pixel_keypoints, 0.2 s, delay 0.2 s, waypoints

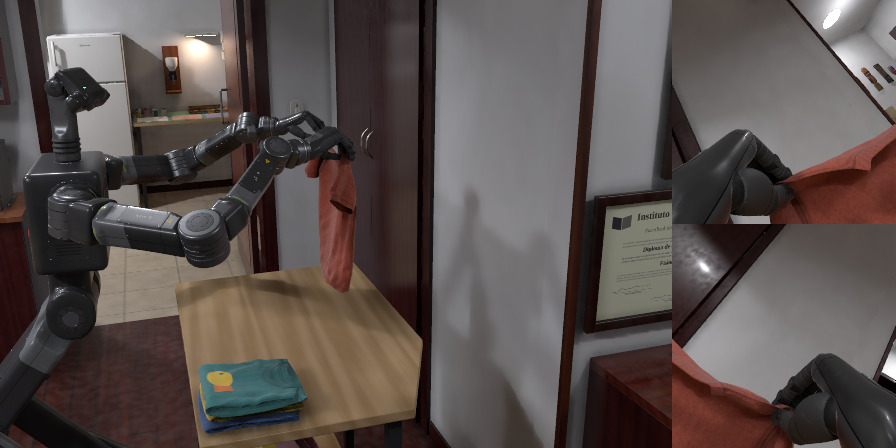R 23 -175 1795, 65 41 64, 49 -87 6, 0, tips 15 41 124, 21 52 126, 4 48 126, -12 46 122, -28 48 109. L -41 -246 2029, 81 58 6, -58 77 26, 0, tips 12 -43 124, 21 -51 126, 2 -52 126, -13 -47 122, -28 -49 109. Base. Camera 834, -3 -95 -30

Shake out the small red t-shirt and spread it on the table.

R486368505515406505518396505t505539477i498476488m500487493r500500500l500500500 L459341506490383505495371504t509460476i497525488m502513493r500500500l500499500 B500500500
